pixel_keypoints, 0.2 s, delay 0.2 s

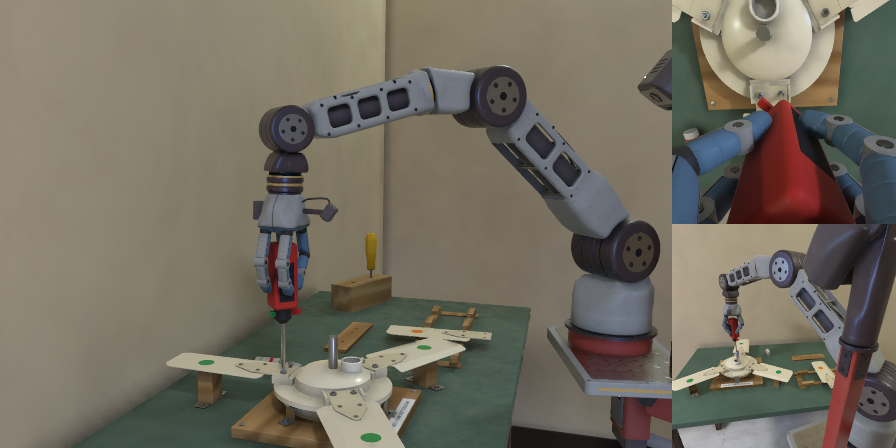R -87 98 1099, -3 99 11, -32 9 -94, 17, tips 19 -15 144, 18 18 145, -18 18 145, -18 -17 145. Base. Camera 1264, 0 -99 -13

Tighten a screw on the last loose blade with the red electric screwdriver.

R448485501448592495444595507t498536476i500448458m500448458r502552458 B500500500
